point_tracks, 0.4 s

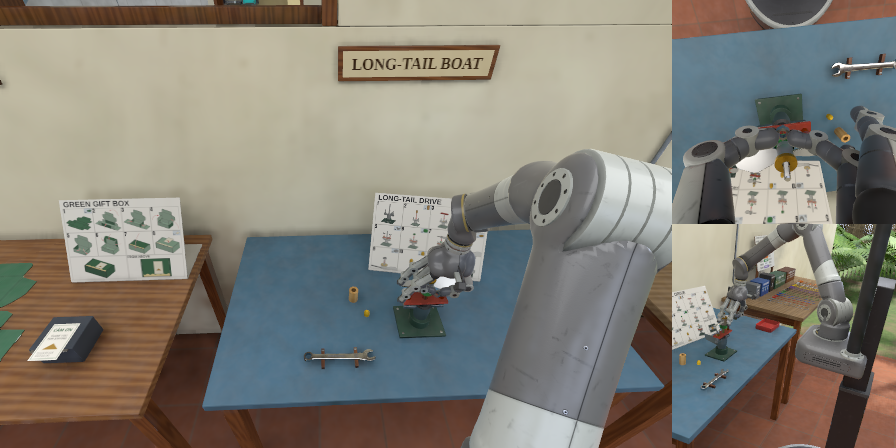R 276 189 877, -7 77 63, -99 -13 4, 9, tips 0 -19 158, 30 95 176, 0 14 160, -30 95 176. Base. Camera 927, 0 -78 -63
0: (448.7, 261.7, 0.801)
1: (441.1, 292.8, 0.876)
2: (430.3, 291.3, 0.877)
3: (0.000, -0.019, 0.158)
4: (0.030, 0.095, 0.176)
5: (0.000, 0.014, 0.160)
6: (-0.030, 0.095, 0.176)
base: (0.000, 0.000, 0.000)

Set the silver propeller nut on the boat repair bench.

0: (446.0, 293.0, 0.824)
1: (437.3, 320.6, 0.899)
2: (430.3, 320.5, 0.898)
3: (0.000, -0.015, 0.156)
5: (0.000, 0.007, 0.156)
6: (-0.030, 0.095, 0.175)
